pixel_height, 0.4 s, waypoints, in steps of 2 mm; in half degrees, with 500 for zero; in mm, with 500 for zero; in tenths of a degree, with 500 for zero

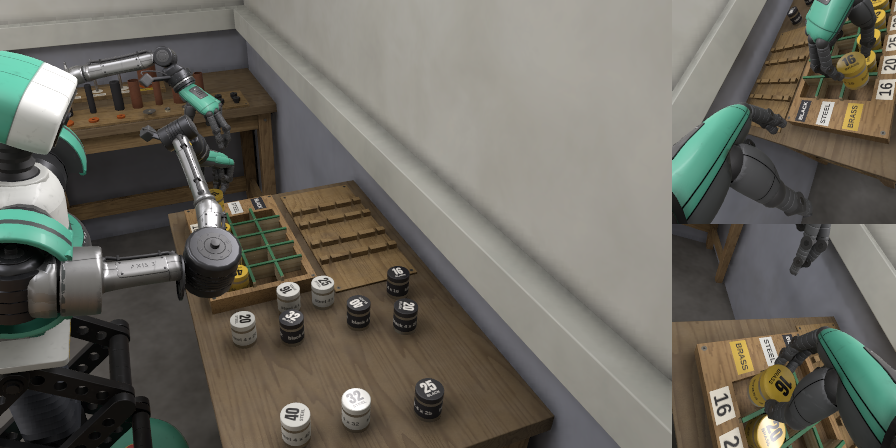R -296 656 1177, -1 100 0, 42 1 91, 39, tips 15 19 124, 25 73 126, 6 73 125, -10 43 56, -22 42 51. L -341 601 1361, -1 100 -1, -91 -1 41, 93, tips 15 7 124, 24 -101 126, 7 -101 125, -10 -40 66, -21 -39 60. Base. Camera 1642, 0 54 84, 100 1 0

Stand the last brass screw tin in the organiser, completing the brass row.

R212195488501500499485t502521496i498489498m500489497r500499500l500500500 L205139520501501499500t500500500i500500500m500499499r500500500l500500500 B500500500
